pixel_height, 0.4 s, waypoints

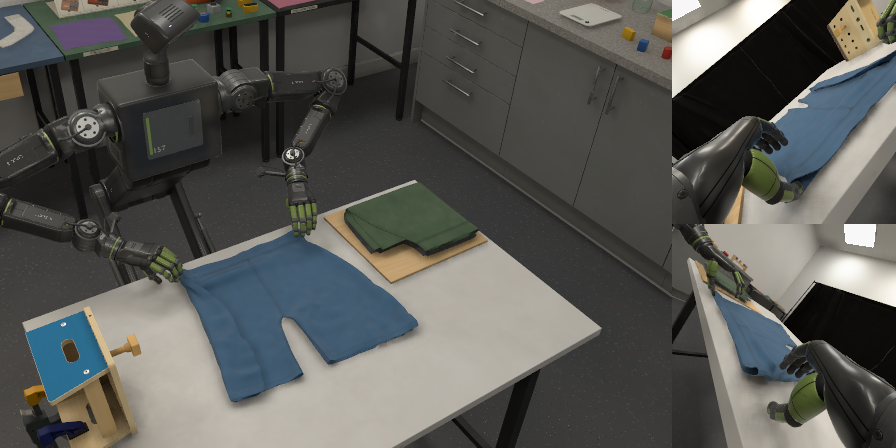R -370 1278 1393, 52 85 -8, 84 -52 -12, 52, tips 15 14 124, 21 80 125, 4 81 125, -12 81 122, -28 83 109. L -48 1280 1596, 10 84 -54, -14 55 83, 57, tips 16 -8 124, 21 -80 125, 4 -81 125, -12 -81 121, -28 -83 109. Base. Camera 1315, 3 62 79, 100 -5 0

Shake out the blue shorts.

R164267072502516509505t500498500i500503500m500503500r500502500l500503500 L302222065511511502507t499506500m500500500r500502500l500502500 B500500500
